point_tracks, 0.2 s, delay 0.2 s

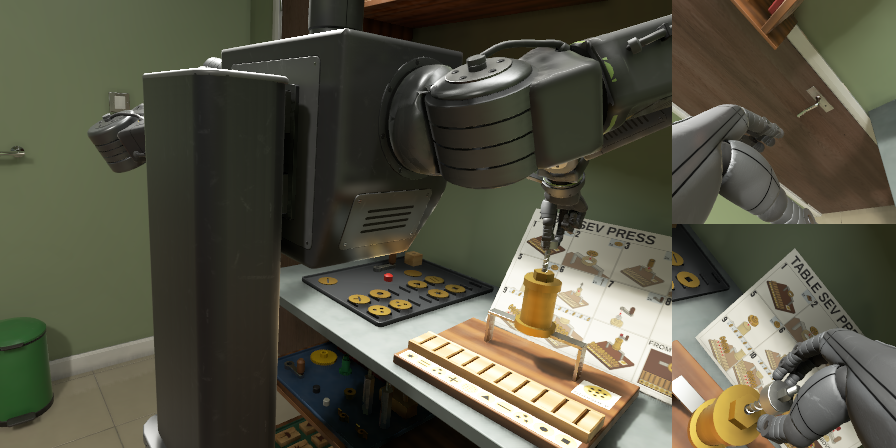R 389 32 816, -7 97 23, 62 -14 77, 33, tips 13 16 104, 20 60 105, 5 61 105, -9 35 49, -18 35 43. L -186 -239 1180, 11 85 52, -46 51 -73, 81, tips 13 10 103, 18 -89 104, 3 -90 105, -11 -90 102, -24 -88 86. Base. Camera 1304, 6 -97 -24
0: (560.8, 175.0, 0.789)
1: (545.2, 243.2, 0.796)
2: (552.4, 238.2, 0.836)
3: (0.013, 0.016, 0.104)
4: (0.020, 0.060, 0.105)
5: (0.005, 0.061, 0.105)
6: (-0.009, 0.035, 0.049)
7: (-0.018, 0.035, 0.043)
10: (255.4, 86.3, 1.117)
11: (253.1, 139.2, 1.143)
12: (275.0, 125.5, 1.216)
13: (0.013, 0.010, 0.103)
14: (0.018, -0.089, 0.104)
15: (0.003, -0.090, 0.105)
16: (-0.011, -0.090, 0.102)
17: (-0.024, -0.088, 0.086)
base: (0.000, 0.000, 0.000)

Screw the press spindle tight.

0: (559.9, 174.6, 0.788)
1: (558.0, 244.4, 0.791)
2: (539.4, 236.2, 0.842)
3: (0.013, 0.016, 0.105)
4: (0.020, 0.061, 0.105)
5: (0.005, 0.062, 0.105)
6: (-0.009, 0.034, 0.055)
7: (-0.017, 0.033, 0.049)
10: (254.8, 86.7, 1.119)
11: (252.6, 139.5, 1.144)
12: (274.5, 125.8, 1.218)
